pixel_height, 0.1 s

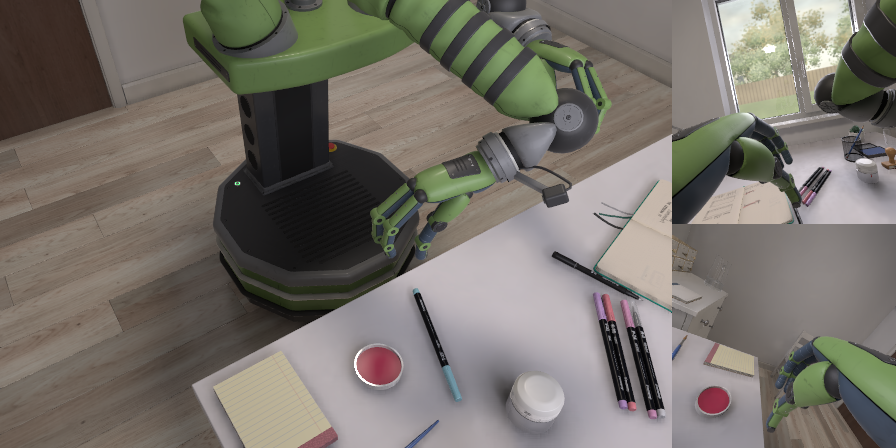R 96 570 524, -38 92 -8, -90 -39 -19, 36, tips 15 15 147, 23 66 144, 6 66 144. L 333 513 695, 5 74 -67, -60 56 57, 35, tips 15 -16 147, 23 -66 144, 6 -66 143. Camera 713, 0 71 71, 100 0 0

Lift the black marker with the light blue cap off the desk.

R418268104505500479501t500500500i500500500m500500500 L566147198504510481501t500500500i500500500m500500500
